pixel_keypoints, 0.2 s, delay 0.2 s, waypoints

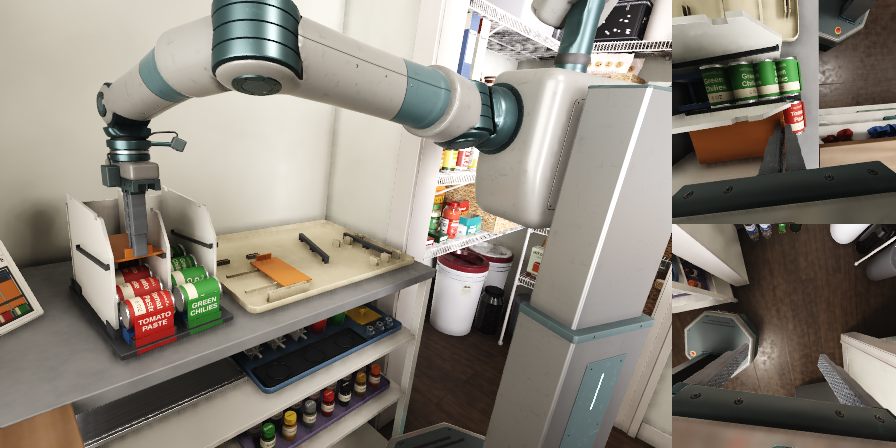R 799 28 1293, -10 95 29, 92 -3 40, 128. L -372 47 714, -4 97 24, 73 19 -66, 5. Base. Camera 467, 10 -95 -29

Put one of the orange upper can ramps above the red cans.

R740460500716512500745510500 L297442504305539503302535498 B500500500
